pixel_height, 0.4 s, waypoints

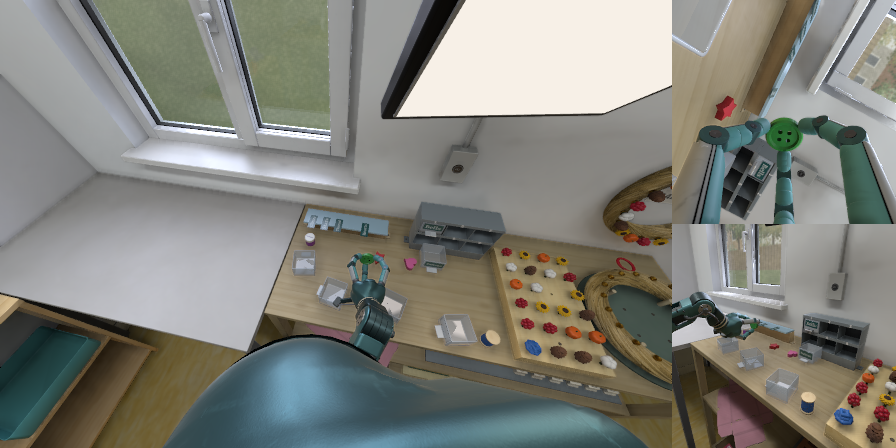R 94 634 357, 8 18 98, 7 -98 17, 40, tips 0 -28 152, 24 14 152, -26 15 152. Base. Camera 765, 0 78 62, 100 0 0

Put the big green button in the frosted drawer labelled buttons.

R383258137496457440485t500510496i488493495m513492495 B500500500
